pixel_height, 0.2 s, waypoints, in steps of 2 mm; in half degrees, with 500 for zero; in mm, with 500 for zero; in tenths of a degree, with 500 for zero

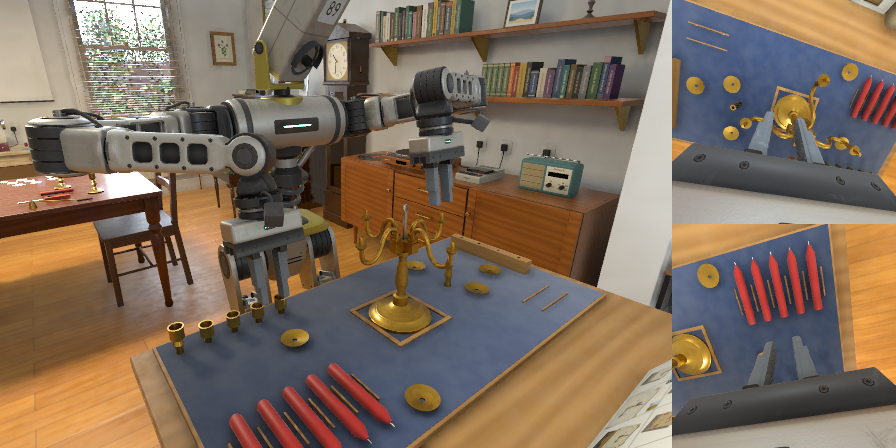R -99 303 517, 10 98 -14, -80 0 -60, 25. L 203 216 724, 12 98 -14, -76 0 -65, 29. Base. Camera 1316, 0 35 94, 100 1 0

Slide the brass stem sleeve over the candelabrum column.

R272291507500500500500 L457195546501500501501 B500500499
